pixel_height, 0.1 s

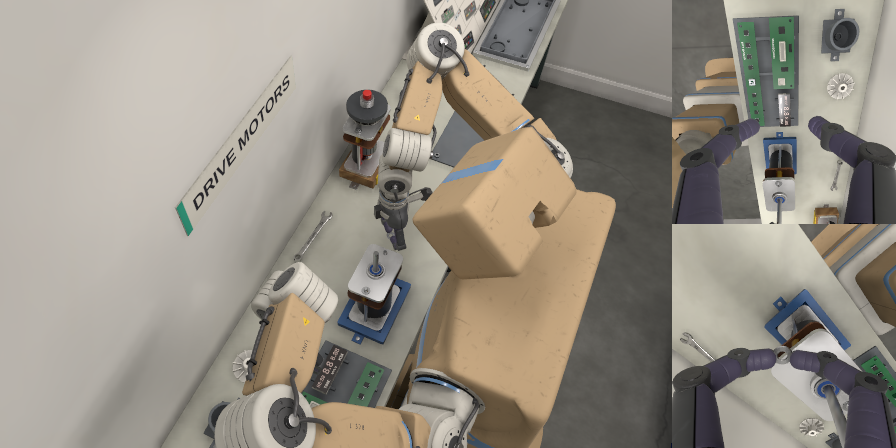R 79 1193 764, 0 100 2, 33 1 -94, 11, tips 0 -15 130, 0 13 130. L -113 1072 429, 0 100 0, -90 0 44, 46, tips 0 31 146, 0 -31 146. Base. Camera 1388, -3 83 56, 100 4 0

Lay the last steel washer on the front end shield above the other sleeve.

R385243205499500500489t500502498i500496498 L294360316500500500501i500500500 B500500500
